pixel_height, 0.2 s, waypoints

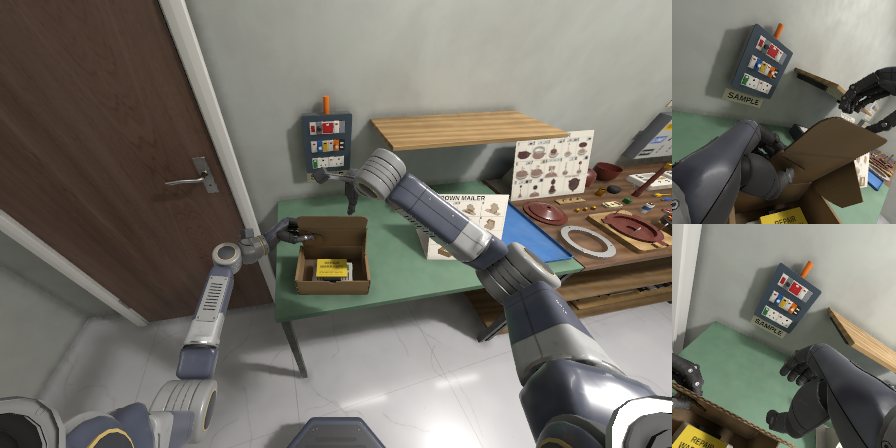R 38 378 497, -11 97 21, 0 -22 98, 50, tips 15 14 124, 21 80 125, 4 79 125, -12 80 121, -27 82 110. L -78 492 479, 94 33 5, -2 21 -98, 3, tips 15 -40 123, 21 -57 124, 5 -59 124, -12 -61 123, -27 -62 109. Base. Head 0 43. Camera 668, 0 68 73, 100 0 0

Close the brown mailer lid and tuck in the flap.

R336202286497504488501t500500500i500500500m500500500r500500500l500500500 L310235169497500500497t504474487i499510496m499506497r500507498l497504499 B500500500
